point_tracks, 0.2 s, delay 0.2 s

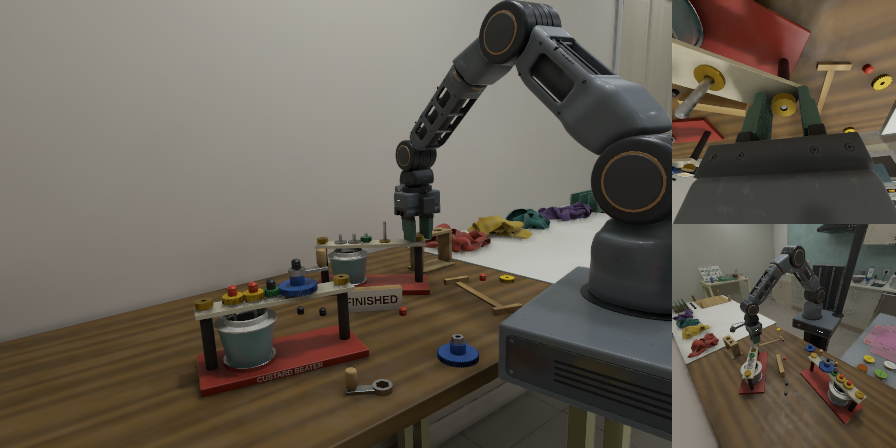R 195 25 1023, 6 98 19, 91 -14 40, 34. Base. Camera 365, -6 -98 -19
0: (415.6, 183.2, 1.000)
1: (407.3, 235.2, 1.012)
2: (426.3, 231.8, 1.034)
base: (0.000, 0.000, 0.000)

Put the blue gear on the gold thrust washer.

0: (415.5, 176.0, 0.995)
1: (406.1, 228.5, 1.006)
2: (427.3, 224.8, 1.031)
